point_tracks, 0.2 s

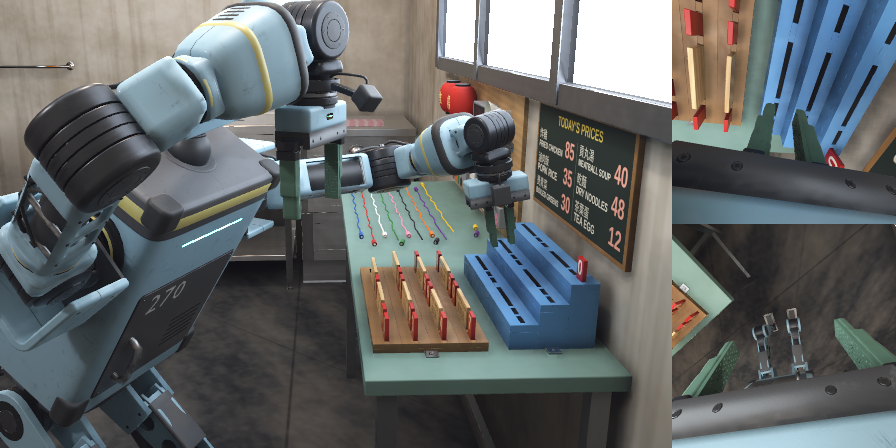R -29 -32 892, 1 96 27, -41 25 -88, 110. L 318 28 1325, 18 95 27, 98 -18 -2, 22. Base. Camera 541, -1 -96 -27
0: (310.9, 103.5, 0.859)
1: (333.2, 187.4, 0.949)
2: (289.1, 209.5, 0.834)
10: (493.9, 176.8, 1.293)
11: (512.1, 235.4, 1.325)
12: (490.5, 239.4, 1.325)
base: (0.000, 0.000, 0.000)

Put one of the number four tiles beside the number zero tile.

0: (310.8, 103.3, 0.859)
1: (333.1, 187.3, 0.949)
2: (289.0, 209.3, 0.834)
10: (473.4, 178.1, 1.325)
11: (487.4, 236.5, 1.358)
12: (466.2, 238.9, 1.359)
